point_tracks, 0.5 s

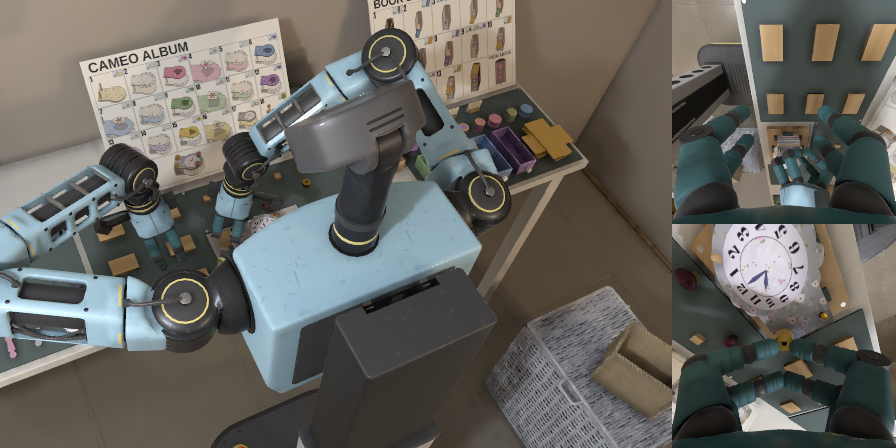R -219 5 1394, -27 56 78, -8 80 -60, 8, tips 19 -12 109, 19 12 109, -19 5 108, -19 -6 108. L -313 32 1257, 4 52 85, -45 -75 48, 70, tips 19 43 131, 19 -43 131, -19 -43 131, -19 43 131. Base. Camera 1204, 12 -59 -80
0: (235.9, 190.0, 1.300)
1: (227.7, 219.9, 1.402)
2: (225.2, 231.0, 1.386)
3: (0.019, -0.012, 0.109)
4: (0.019, 0.012, 0.109)
5: (-0.019, 0.005, 0.108)
6: (-0.019, -0.006, 0.108)
10: (145.2, 204.9, 1.155)
11: (155.1, 222.3, 1.279)
12: (171.3, 260.0, 1.235)
13: (0.019, 0.043, 0.131)
14: (0.019, -0.043, 0.131)
15: (-0.019, -0.043, 0.131)
16: (-0.019, 0.043, 0.131)
base: (0.000, 0.000, 0.000)

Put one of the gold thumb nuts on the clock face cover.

0: (235.4, 189.9, 1.302)
1: (231.8, 219.1, 1.407)
2: (225.4, 225.2, 1.396)
3: (0.019, -0.007, 0.106)
4: (0.019, 0.004, 0.103)
5: (-0.019, -0.001, 0.103)
6: (-0.019, -0.001, 0.104)
10: (145.2, 204.8, 1.155)
11: (155.1, 222.2, 1.279)
12: (171.3, 259.9, 1.236)
14: (0.019, -0.043, 0.132)
